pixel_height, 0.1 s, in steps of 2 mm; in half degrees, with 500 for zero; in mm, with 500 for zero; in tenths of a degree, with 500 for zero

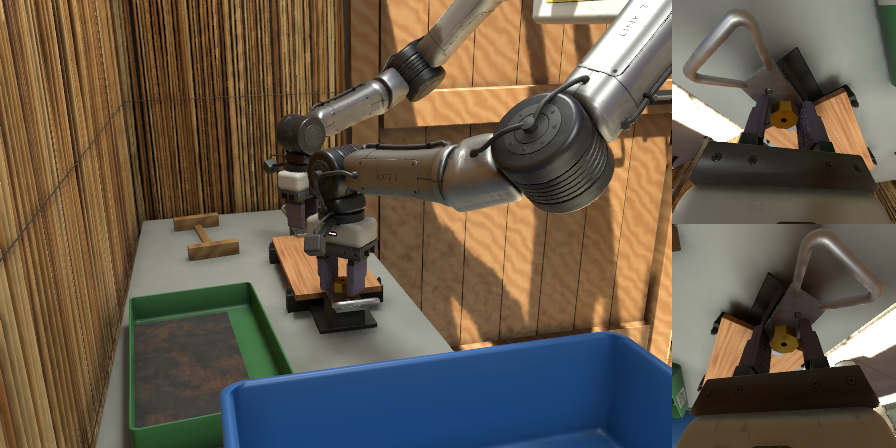R -73 380 1211, 0 100 0, 57 0 82, 37. L 3 379 883, 0 100 0, -84 0 54, 37. Base. Camera 1265, -1 31 95, 100 2 0

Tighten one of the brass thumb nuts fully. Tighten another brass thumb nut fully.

R303217443500437500500 L342281443500437500500 B500500500
